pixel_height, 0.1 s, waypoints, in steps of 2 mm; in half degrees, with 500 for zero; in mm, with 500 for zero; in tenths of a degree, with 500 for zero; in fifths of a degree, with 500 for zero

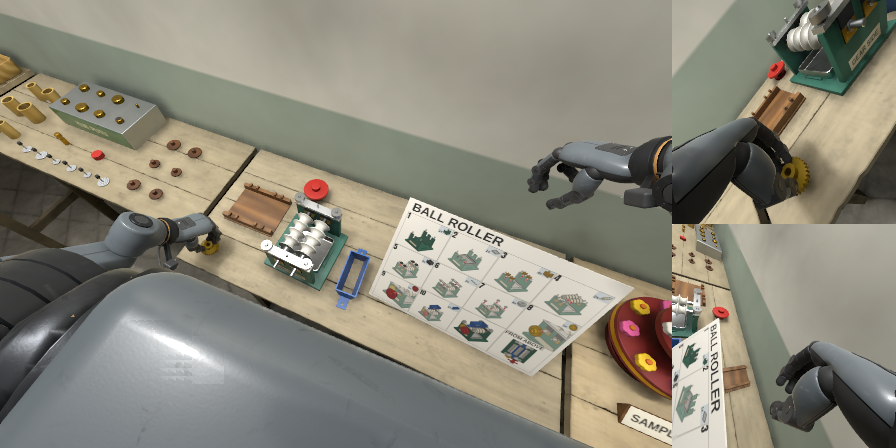R 375 400 292, 1 100 0, -29 0 96, 21, tips 17 28 123, 25 66 125, 6 65 125, -13 40 67. L -359 701 340, -13 99 3, -63 -6 -77, 17, tips 17 -27 123, 25 -62 124, 6 -57 125, -13 -42 57. Base. Head 22 60. Camera 1549, 0 87 50, 100 0 0

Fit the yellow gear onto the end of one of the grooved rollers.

R546192575500501500499t499500500i500500500m500500500r500500500 L211246427502521515486t500492499i500501500m500507497r500500500 B500500500 E501498
